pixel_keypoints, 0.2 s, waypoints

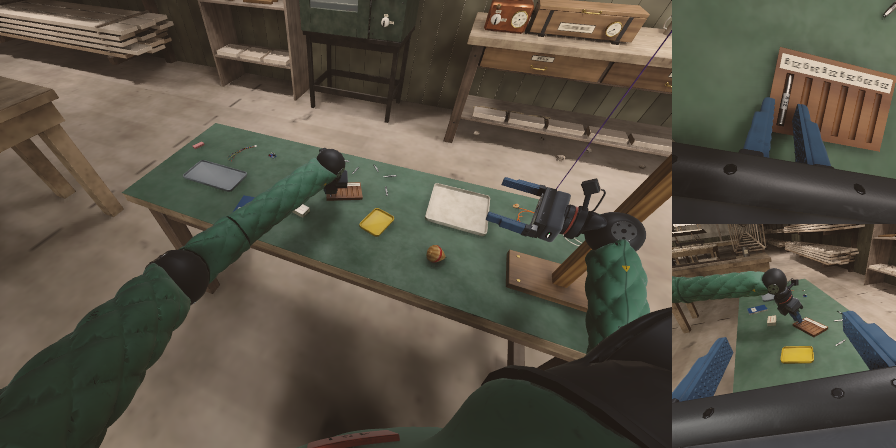R 374 -56 666, -82 -37 43, 55 -70 46, 110. L -20 -122 1064, -2 26 96, 100 -3 2, 20. Camera 740, 0 -67 -74

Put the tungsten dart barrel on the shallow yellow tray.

R723490500654491500670435500 L494429503499449502488450502
